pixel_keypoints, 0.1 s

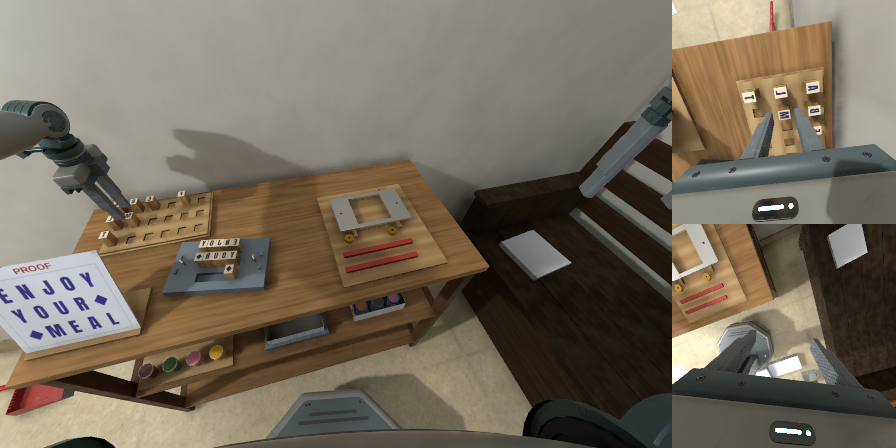R 450 -47 384, 0 65 76, 97 18 -15, 102. L -599 -40 703, 0 65 76, -25 -74 63, 39. Base. Camera 587, 0 -65 -76

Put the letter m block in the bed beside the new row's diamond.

R873338501 L258433517291471514285493515 B500500500
